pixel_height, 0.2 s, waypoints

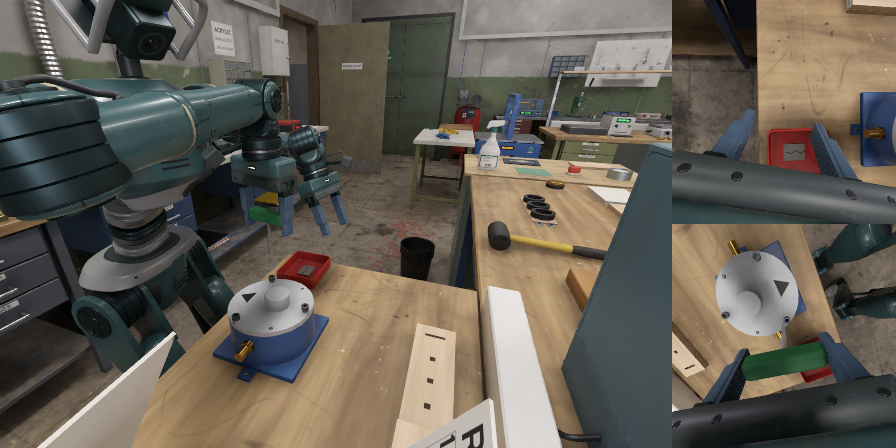R -123 230 524, 0 100 0, -84 0 54, 79. L -3 310 697, 34 91 -23, -55 -1 -84, 66. Base. Camera 443, 0 40 91, 100 0 0

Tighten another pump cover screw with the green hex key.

R266227202500499500490 L334224132 B500500500
